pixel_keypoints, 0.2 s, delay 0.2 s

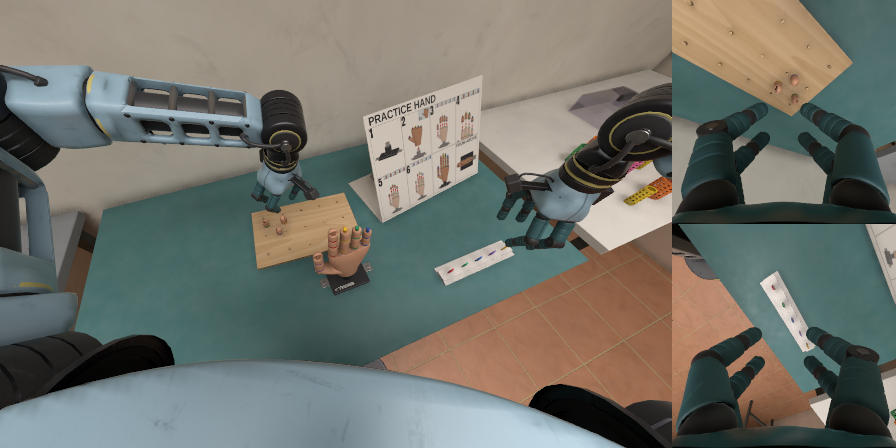R 351 10 433, 0 55 83, 14 -83 55, 45, tips 19 -31 131, 19 31 131, -19 31 131, -19 -31 131. L -134 -64 529, -25 38 89, -60 66 -45, 33, tips 19 25 131, 19 -24 131, -19 -24 131, -19 25 131. Base. Camera 567, 0 -55 -83

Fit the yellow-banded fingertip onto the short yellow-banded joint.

R733442500t500499500i500501500m500501500r500500500 L436438686430477668449462652m500501500r500499500 B500500500
